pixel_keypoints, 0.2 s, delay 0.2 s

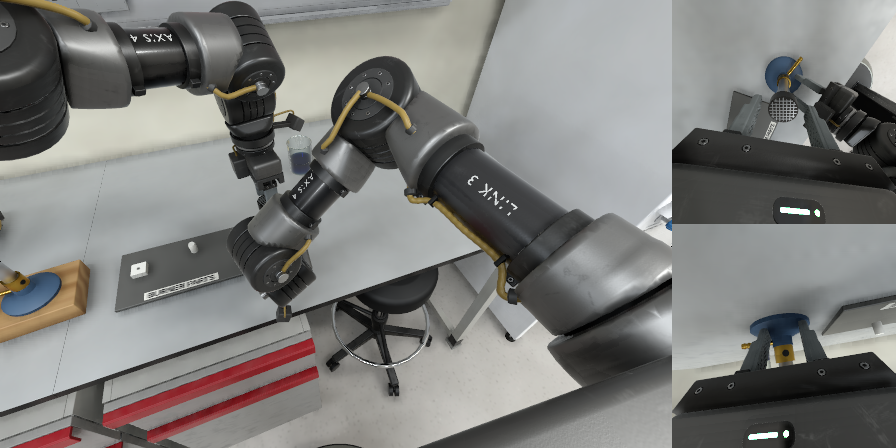R -130 78 678, -25 -1 97, -93 27 -24, 40. L -134 -48 595, 0 68 74, 49 64 -59, 60. Camera 575, 0 -68 -73

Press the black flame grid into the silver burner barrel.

R445563494456545497427558494 L418378493438476492423441493
